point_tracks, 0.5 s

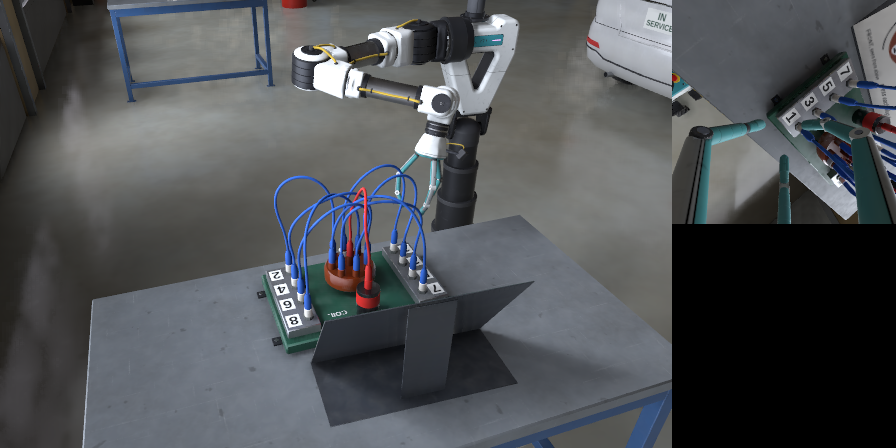R 220 -45 1501, -20 93 31, -73 7 -68, 63, tips 0 -39 199, 32 19 199, -32 19 199. Base. Camera 935, -1 -84 -54
0: (426.4, 164.1, 1.465)
1: (424.6, 205.7, 1.530)
2: (405.6, 207.1, 1.473)
3: (0.000, -0.039, 0.199)
4: (0.032, 0.019, 0.199)
5: (-0.032, 0.019, 0.199)
base: (0.000, 0.000, 0.000)

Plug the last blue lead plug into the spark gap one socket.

0: (452.5, 131.5, 1.492)
1: (452.8, 171.5, 1.568)
2: (432.9, 175.1, 1.510)
3: (0.000, -0.042, 0.200)
4: (0.036, 0.021, 0.200)
5: (-0.036, 0.021, 0.200)
